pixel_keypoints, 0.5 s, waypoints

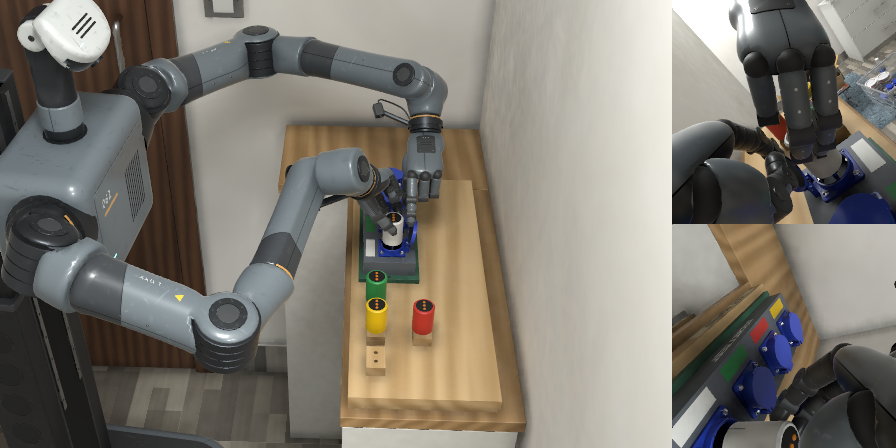R 101 -8 1649, 49 70 51, 6 -62 78, 28, tips 17 23 124, 25 68 125, 6 68 125, -14 43 56. L 149 -35 1703, -1 89 46, 0 -46 89, 0, tips 35 -77 95, 30 -110 121, 6 -40 64, -13 -38 59. Base. Camera 1175, 1 -77 -63

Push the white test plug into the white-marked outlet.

R521424501554503505554486498t505540483i498478493m500480491r500500500 L581383499577467500578474500t500499499i500500500m500500502r500500501 B500500500
